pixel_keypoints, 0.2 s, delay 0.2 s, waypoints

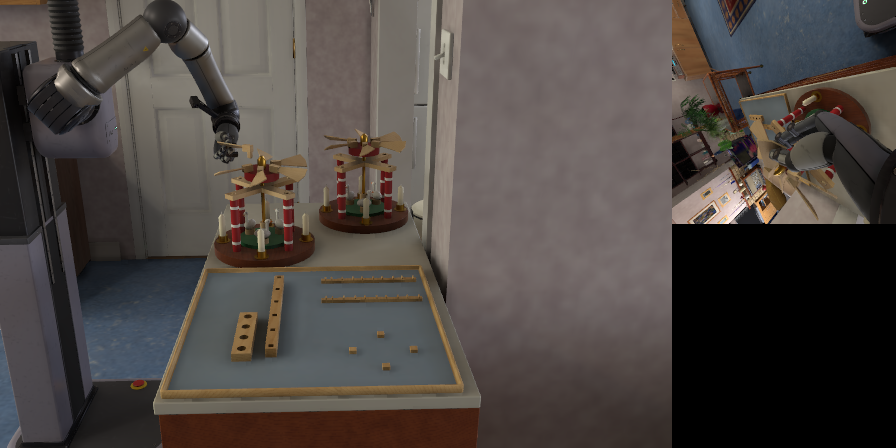R -240 -173 1521, 36 8 -93, -17 99 2, 0, tips 13 34 104, 20 44 105, 6 45 105, -8 36 47. Base. Camera 598, -1 -94 -35

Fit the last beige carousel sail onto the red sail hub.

R381385500393379501391392501t502514493i498491496m498493496r500500500 B500500500
